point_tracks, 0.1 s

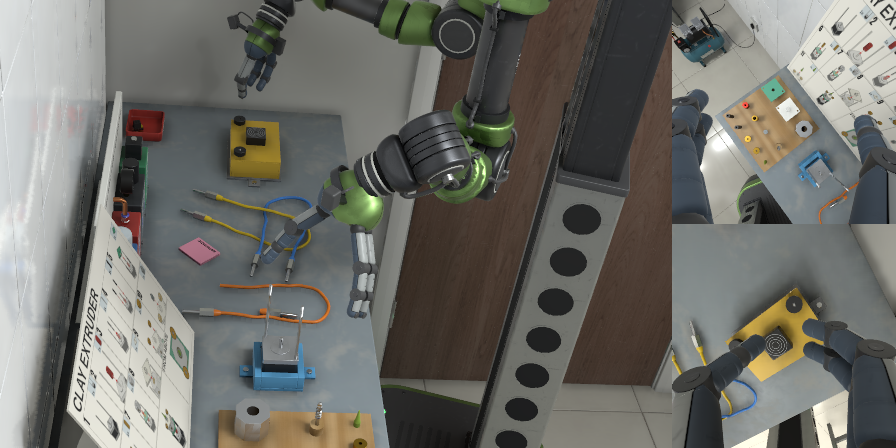R -174 -278 2205, -28 74 62, 44 -47 76, 33, tips 0 -25 145, 12 25 147, -12 25 146. L -29 72 1421, -43 89 12, -79 -44 43, 126, tips 0 75 145, 12 -74 147, -12 -74 147. Base. Camera 1281, 12 -79 -60
0: (262.6, 35.4, 2.131)
1: (242.0, 90.4, 2.185)
2: (255.3, 80.5, 2.226)
3: (0.000, -0.025, 0.145)
4: (0.012, 0.025, 0.147)
5: (-0.012, 0.025, 0.146)
10: (352.7, 196.0, 1.407)
11: (269.9, 253.2, 1.452)
12: (357.5, 305.1, 1.390)
13: (0.000, 0.075, 0.145)
14: (0.012, -0.074, 0.147)
15: (-0.012, -0.074, 0.147)
base: (0.000, 0.000, 0.000)

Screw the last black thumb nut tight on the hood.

0: (268.0, 35.9, 2.126)
1: (244.7, 90.5, 2.178)
2: (257.0, 80.1, 2.221)
3: (0.000, -0.028, 0.146)
4: (0.012, 0.027, 0.147)
5: (-0.012, 0.027, 0.147)
10: (352.5, 196.0, 1.407)
11: (269.6, 253.1, 1.453)
12: (357.2, 305.0, 1.390)
